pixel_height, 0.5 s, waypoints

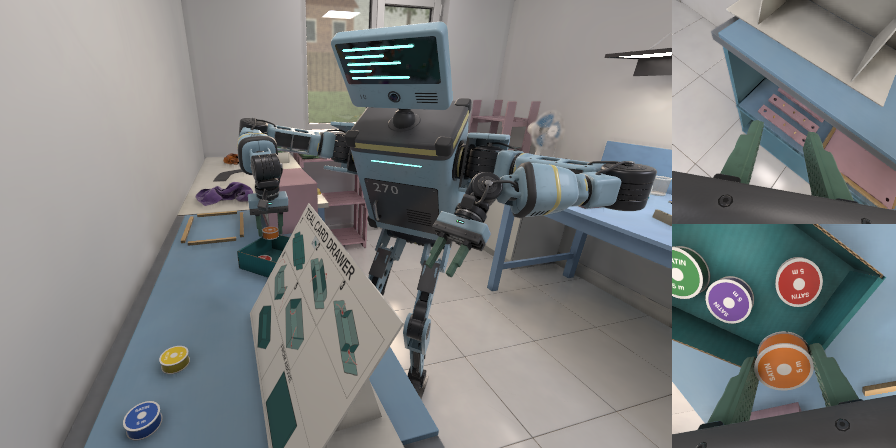R -201 405 925, -4 99 15, -96 0 -27, 50. L 236 365 639, -53 70 -47, -67 0 74, 40. Base. Camera 509, 0 38 92, 100 -1 0

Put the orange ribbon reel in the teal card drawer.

R272231103499497499497 L440265145 B500500500
